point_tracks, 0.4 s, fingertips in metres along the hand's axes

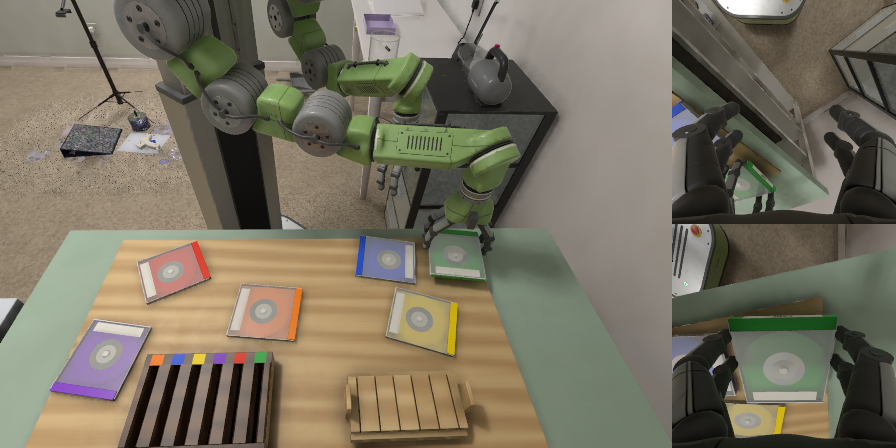R 275 40 802, 1 66 75, 99 9 -9, 111, tips 18 -65 147, 18 63 148, -18 63 147, -18 -65 147. L 165 -124 892, 5 71 70, 61 -58 54, 100, tips 18 59 147, 18 -58 147, -18 -59 147, -18 59 147. Base. Camera 662, 4 -67 -75
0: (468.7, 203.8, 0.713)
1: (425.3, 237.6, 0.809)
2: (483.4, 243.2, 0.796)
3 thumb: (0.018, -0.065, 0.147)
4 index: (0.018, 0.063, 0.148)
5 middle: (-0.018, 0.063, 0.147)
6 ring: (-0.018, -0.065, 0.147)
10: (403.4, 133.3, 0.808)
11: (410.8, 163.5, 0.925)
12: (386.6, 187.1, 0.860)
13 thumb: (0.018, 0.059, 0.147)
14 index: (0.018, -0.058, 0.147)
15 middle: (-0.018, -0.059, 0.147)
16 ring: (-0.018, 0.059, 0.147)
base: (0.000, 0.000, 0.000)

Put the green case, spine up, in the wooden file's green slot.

0: (425.8, 202.7, 0.648)
1: (404.4, 237.0, 0.761)
2: (460.1, 244.9, 0.708)
3 thumb: (0.018, -0.052, 0.149)
4 index: (0.018, 0.045, 0.150)
5 middle: (-0.018, 0.044, 0.149)
6 ring: (-0.018, -0.046, 0.150)
10: (402.8, 133.2, 0.807)
11: (410.4, 163.4, 0.924)
12: (386.1, 187.1, 0.859)
16 ring: (-0.018, 0.058, 0.147)
